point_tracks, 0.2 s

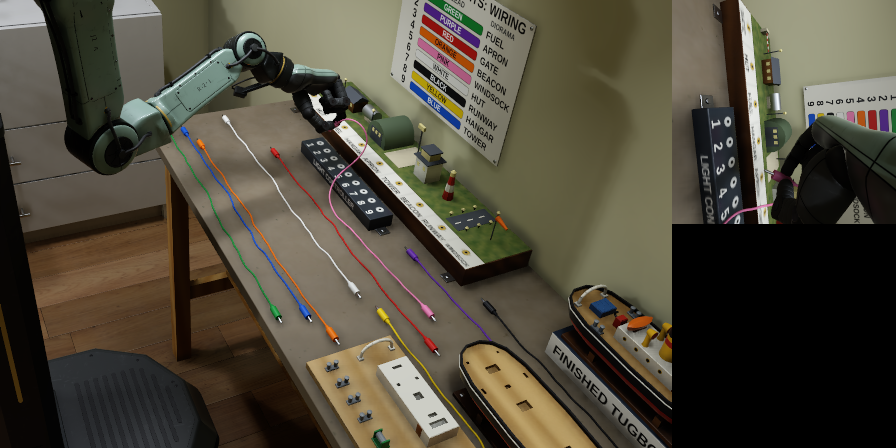R 3 -205 1586, 52 83 17, 61 -51 61, 0, tips 21 44 127, 25 67 130, 8 54 76, -14 51 67. Base. Camera 916, 10 -79 -60
0: (306.9, 78.7, 1.566)
1: (333.8, 129.3, 1.580)
2: (339.4, 125.3, 1.592)
3: (0.021, 0.044, 0.127)
4: (0.025, 0.067, 0.130)
5: (0.008, 0.054, 0.076)
6: (-0.014, 0.051, 0.067)
base: (0.000, 0.000, 0.000)

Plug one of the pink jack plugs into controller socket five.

0: (306.9, 78.3, 1.566)
1: (333.8, 128.9, 1.580)
2: (339.5, 124.9, 1.592)
3: (0.025, 0.059, 0.120)
4: (0.028, 0.052, 0.121)
